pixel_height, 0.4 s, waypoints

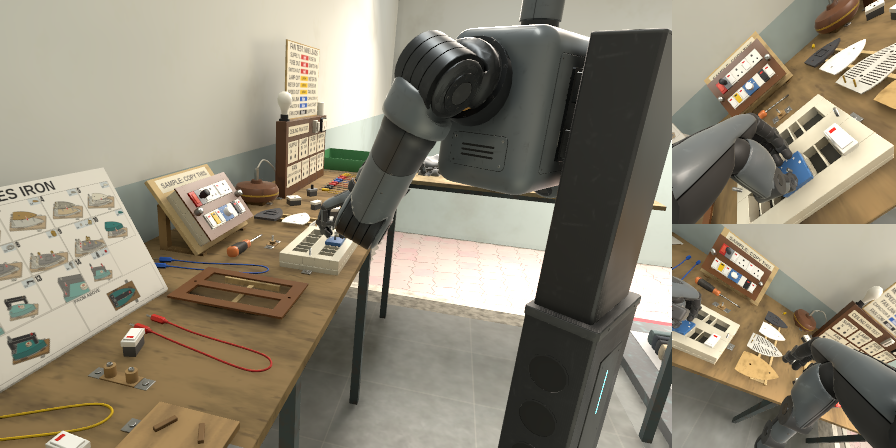R 227 232 1362, 1 100 -1, -88 2 47, 96, tips 17 -13 122, 29 106 123, 6 107 125, -18 107 121. L 21 391 1170, -1 100 0, 96 1 -28, 20, tips 17 -29 123, 25 -65 124, 6 -65 124, -13 -40 67. Base. Camera 463, 2 30 95, 100 -6 0

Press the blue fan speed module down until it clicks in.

R404167231t500500500i500500500m500500500r500500500 L334232069500500500501t500500501i500500500m500500500r500500500 B500500500
